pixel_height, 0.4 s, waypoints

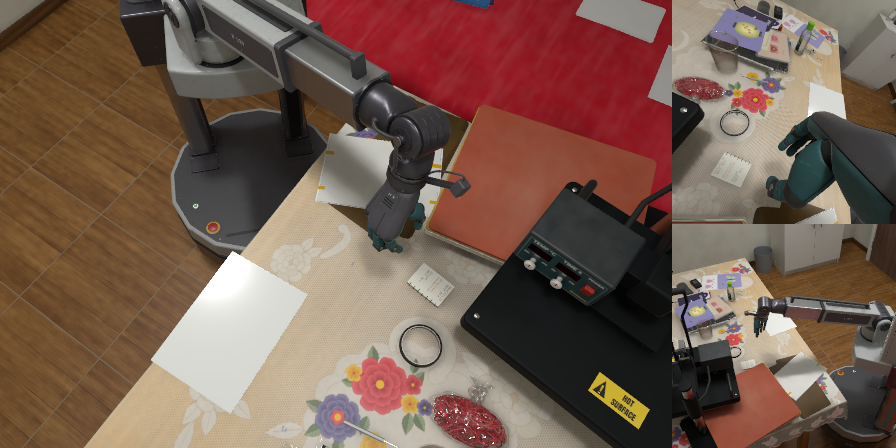R 132 804 387, 37 92 10, -70 35 -62, 40, tips 15 20 122, 21 75 123, 4 75 123, -12 75 120, -28 77 107. Camera 1014, 0 89 45, 100 0 0

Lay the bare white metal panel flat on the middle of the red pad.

R363289152508550491501t500500500i500500500m500500499r500500500l500500500
